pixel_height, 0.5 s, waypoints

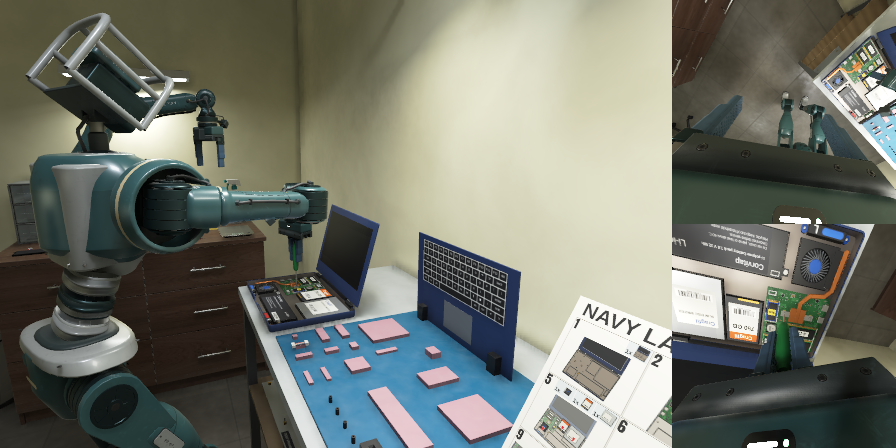R -131 375 1211, 0 100 1, -73 -1 69, 17. L -430 84 1362, 0 100 0, 79 0 -62, 110. Base. Camera 490, 0 21 98, 100 1 0

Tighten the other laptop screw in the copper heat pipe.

R295258109500642501484 L210162406 B500500500
